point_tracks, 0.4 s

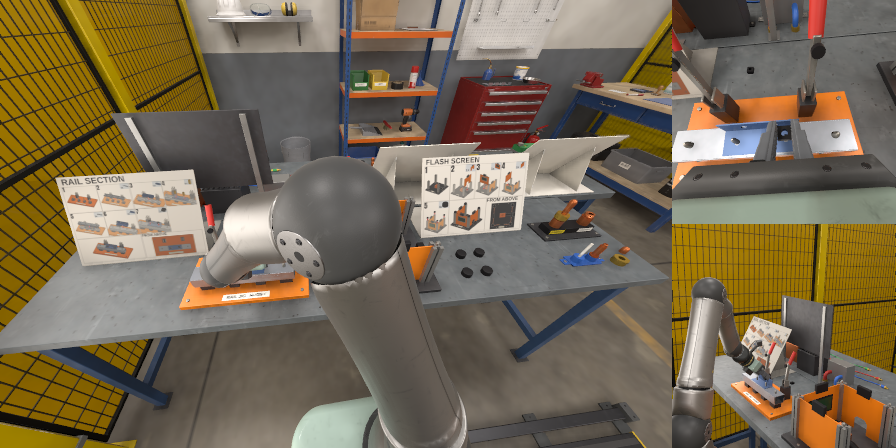R -240 98 683, -8 6 100, 99 -8 8, 17. Base. Camera 658, 0 -74 -67
0: (238.7, 260.9, 0.563)
1: (245.7, 257.2, 0.681)
2: (258.9, 256.0, 0.684)
base: (0.000, 0.000, 0.000)

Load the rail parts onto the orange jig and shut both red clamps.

0: (240.3, 264.0, 0.571)
1: (248.2, 259.7, 0.689)
2: (258.6, 258.7, 0.692)
